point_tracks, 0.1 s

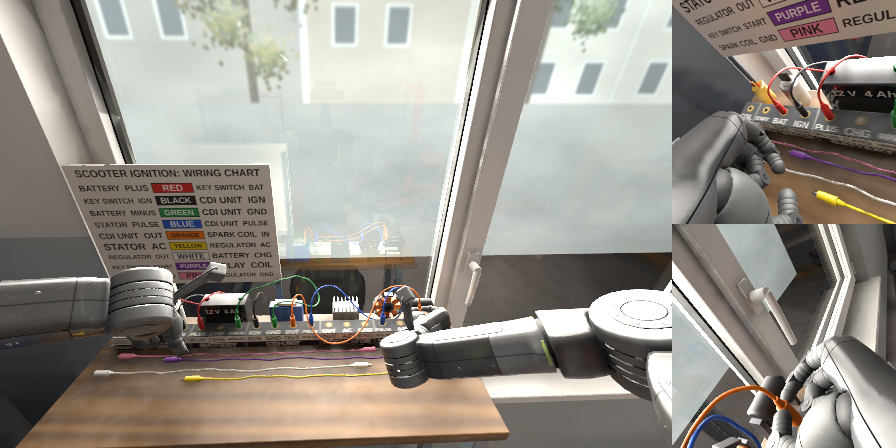R 203 210 659, -8 1 100, 99 -6 8, 1, tips 17 35 106, 18 57 108, 7 44 65, -10 42 58, -22 41 53. L -302 232 509, 6 87 49, 73 30 -61, 6, tips 18 -32 107, 18 -63 108, 6 -43 74, -10 -40 66, -21 -39 59. Base. Camera 547, 0 -90 -43
0: (440.6, 326.4, 0.539)
1: (413.3, 308.6, 0.658)
2: (421.5, 307.8, 0.660)
3: (0.017, 0.035, 0.106)
4: (0.018, 0.057, 0.108)
5: (0.007, 0.044, 0.065)
6: (-0.010, 0.042, 0.058)
7: (-0.022, 0.041, 0.053)
10: (151.6, 298.4, 0.451)
11: (178.8, 348.7, 0.501)
12: (173.8, 340.7, 0.517)
13: (0.018, -0.032, 0.107)
14: (0.018, -0.063, 0.108)
15: (0.006, -0.043, 0.074)
16: (-0.010, -0.040, 0.066)
17: (-0.021, -0.039, 0.059)
base: (0.000, 0.000, 0.000)

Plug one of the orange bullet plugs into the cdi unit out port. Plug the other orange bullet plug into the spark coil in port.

0: (440.5, 327.0, 0.540)
1: (413.1, 309.0, 0.659)
2: (421.0, 308.4, 0.660)
3: (0.017, 0.038, 0.105)
4: (0.019, 0.053, 0.106)
5: (0.007, 0.044, 0.066)
6: (-0.010, 0.043, 0.057)
10: (151.5, 298.5, 0.451)
11: (178.8, 348.7, 0.501)
12: (173.7, 340.7, 0.517)
14: (0.017, -0.063, 0.108)
17: (-0.022, -0.039, 0.059)
